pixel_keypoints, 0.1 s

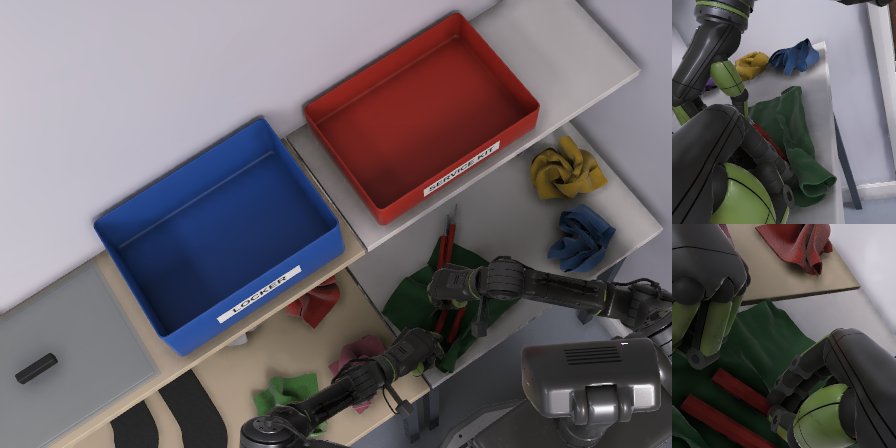R 230 168 1973, 8 41 91, -93 -29 21, 0, tips 15 41 122, 21 53 124, 4 55 125, -13 52 121, -28 52 110. L 214 271 1946, 57 23 79, -52 85 13, 0, tips 21 -44 80, 17 -47 124, 7 -44 75, -10 -40 66, -22 -38 60. Base. Camera 1932, -10 -37 -92

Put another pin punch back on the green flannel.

R611591502615624501606619501t501501500i500499500m500500500r500500500l500500500 L573684500t501500500i499499501m499501501r500500500l500500500 B500500500
